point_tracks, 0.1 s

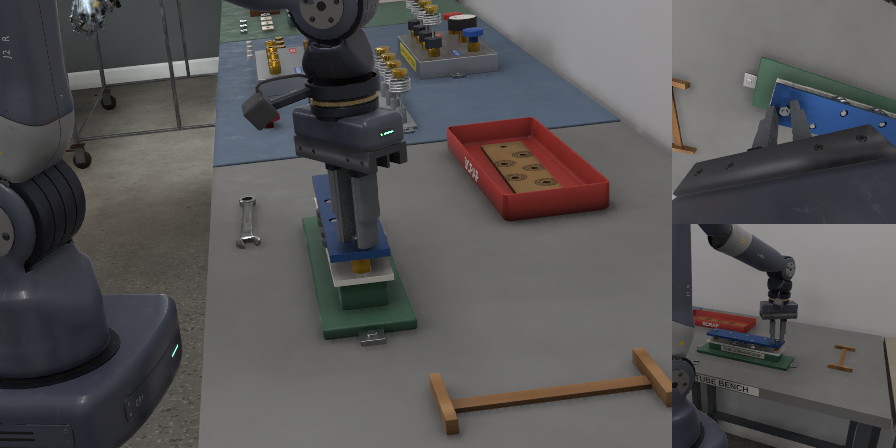R 21 7 1069, 10 94 33, -63 -20 75, 19. Base. Camera 454, -9 -94 -34
0: (344.5, 109.5, 1.029)
1: (369.9, 234.6, 1.055)
2: (343.9, 226.3, 1.084)
base: (0.000, 0.000, 0.000)

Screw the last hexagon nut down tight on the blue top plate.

0: (344.0, 109.9, 1.029)
1: (374.9, 231.8, 1.062)
2: (337.7, 229.6, 1.078)
